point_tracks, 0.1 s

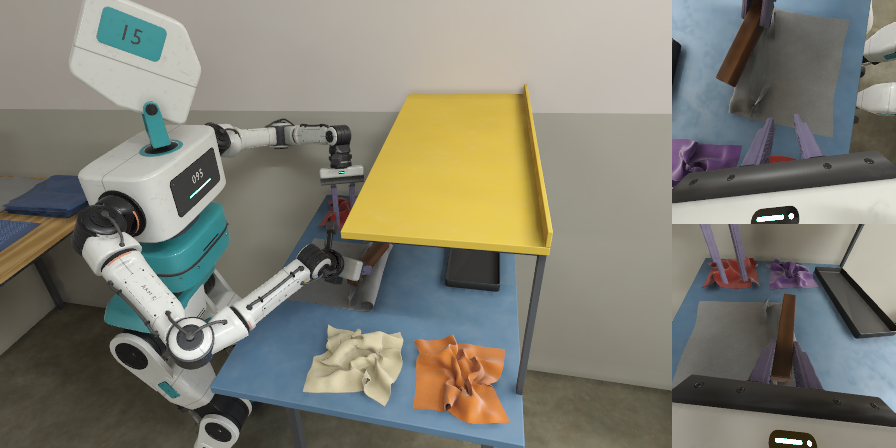R 66 118 1281, 45 14 88, 86 20 -47, 29. L 30 -8 1463, 9 98 19, -100 9 1, 36. Base. Camera 841, -9 -85 -52
0: (340.1, 264.4, 1.175)
1: (351.7, 264.9, 1.292)
2: (368.0, 269.5, 1.269)
10: (341.5, 181.3, 1.440)
11: (335.7, 221.2, 1.463)
12: (353.9, 219.6, 1.463)
base: (0.000, 0.000, 0.000)

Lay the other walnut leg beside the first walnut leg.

0: (338.9, 264.4, 1.180)
1: (347.6, 264.9, 1.299)
2: (361.3, 267.5, 1.284)
10: (341.5, 181.4, 1.440)
11: (335.6, 221.2, 1.463)
12: (353.8, 219.7, 1.463)
